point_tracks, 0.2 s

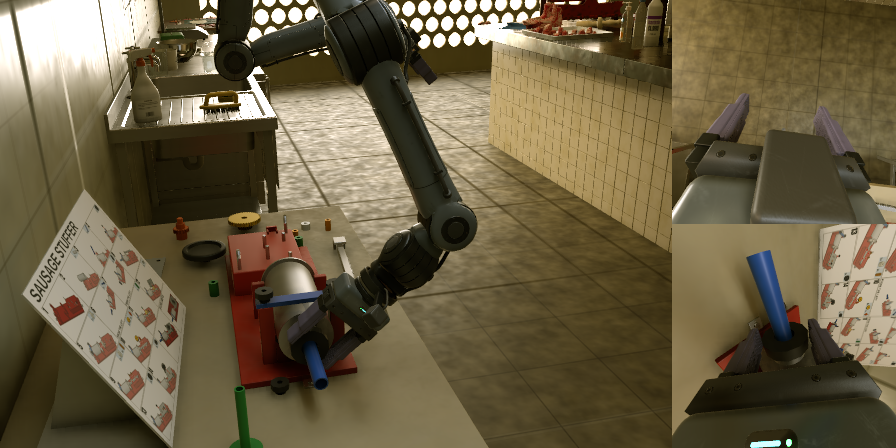R -37 191 1071, -71 67 22, -70 -61 -39, 65. L 229 -391 1773, 65 62 44, 17 45 -88, 94. Base. Camera 643, -4 -93 -37
0: (366.1, 295.5, 1.045)
1: (330.0, 359.6, 1.088)
2: (291.4, 330.4, 1.055)
10: (395.6, 37.2, 1.720)
11: (430.1, 77.5, 1.723)
12: (417.6, 66.3, 1.823)
base: (0.000, 0.000, 0.000)

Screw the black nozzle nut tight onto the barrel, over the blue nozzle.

0: (355.2, 289.3, 1.037)
1: (333.4, 357.9, 1.087)
2: (285.3, 333.2, 1.054)
10: (395.3, 37.3, 1.720)
11: (429.9, 77.6, 1.723)
12: (417.4, 66.4, 1.823)
